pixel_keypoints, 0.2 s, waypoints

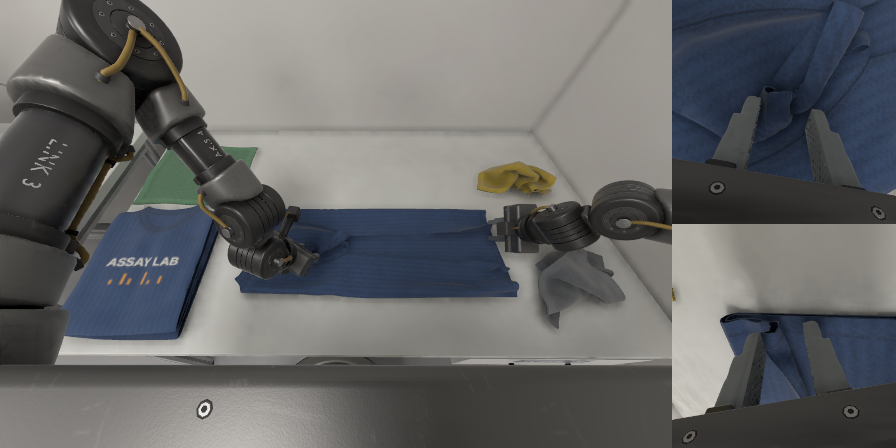R 430 17 669, 0 6 100, 0 100 -6, 32. L -72 72 619, 30 10 95, 81 50 -31, 38. Base. Head 0 55. Camera 1351, 0 -57 -82

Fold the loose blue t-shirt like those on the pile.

R694507479657500486660533476 L444538480478555477461535483 B500500500 E500500
